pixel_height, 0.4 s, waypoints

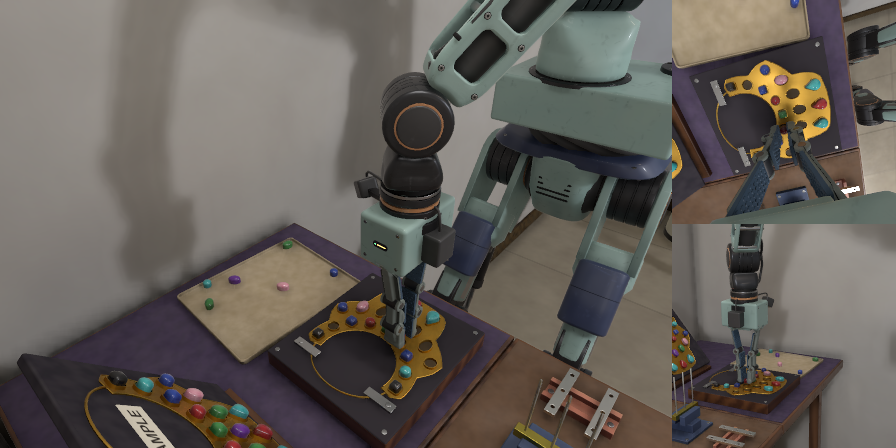R 71 435 432, 0 100 0, 69 0 73, 12. Base. Camera 494, -2 54 84, 100 3 0

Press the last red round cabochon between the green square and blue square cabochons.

R400332047500500500496 B500500500
